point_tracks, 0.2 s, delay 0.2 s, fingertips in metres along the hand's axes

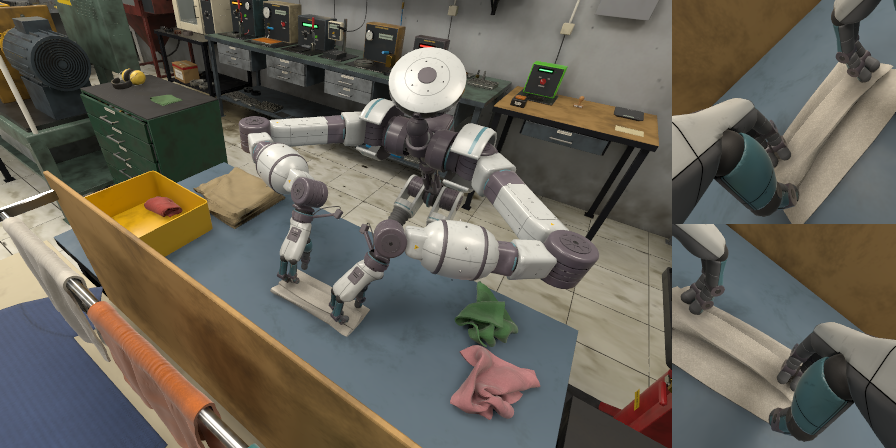R -114 147 1086, 1 73 68, -51 59 -62, 36, tips 21 30 153, 30 86 155, 6 87 154. L 40 238 989, 5 74 67, 81 -42 41, 35, tips 21 -30 153, 30 -86 155, 6 -86 154. Base. Camera 825, 5 -79 -61
0: (294.6, 243.7, 1.004)
1: (303.3, 264.3, 1.103)
2: (292.9, 276.5, 1.068)
3 thumb: (0.021, 0.030, 0.153)
4 index: (0.030, 0.086, 0.155)
5 middle: (0.006, 0.087, 0.154)
10: (348.1, 280.3, 0.909)
11: (356.7, 302.0, 1.001)
12: (341.3, 312.3, 0.978)
13 thumb: (0.021, -0.030, 0.153)
14 index: (0.030, -0.086, 0.155)
15 middle: (0.006, -0.086, 0.154)
base: (0.000, 0.000, 0.000)

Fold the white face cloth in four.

0: (299.4, 241.0, 1.012)
1: (308.7, 259.8, 1.115)
2: (298.7, 272.3, 1.082)
10: (351.8, 276.0, 0.920)
11: (361.8, 296.4, 1.013)
12: (346.7, 307.0, 0.992)
15 middle: (0.006, -0.086, 0.155)
